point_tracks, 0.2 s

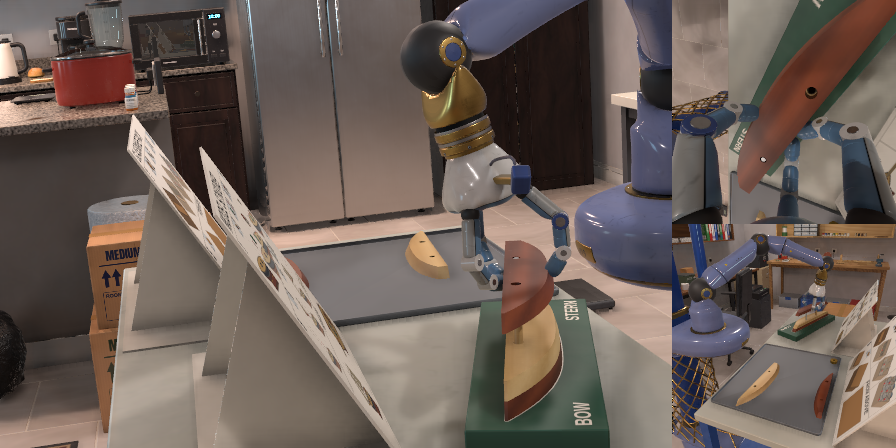R 194 58 1121, 36 92 16, -92 32 24, 38, tips 0 -39 142, 11 18 136, -11 18 135. Base. Camera 441, -9 -97 -22
0: (477.9, 173.7, 1.102)
1: (541.7, 269.2, 1.114)
2: (490.2, 285.6, 1.128)
3: (0.000, -0.039, 0.142)
4: (0.011, 0.018, 0.136)
5: (-0.011, 0.018, 0.135)
base: (0.000, 0.000, 0.000)

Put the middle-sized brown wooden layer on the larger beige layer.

0: (478.7, 174.9, 1.101)
1: (535.8, 272.6, 1.115)
2: (497.5, 284.8, 1.125)
3: (0.000, -0.015, 0.132)
4: (0.007, 0.004, 0.131)
5: (-0.007, 0.004, 0.131)
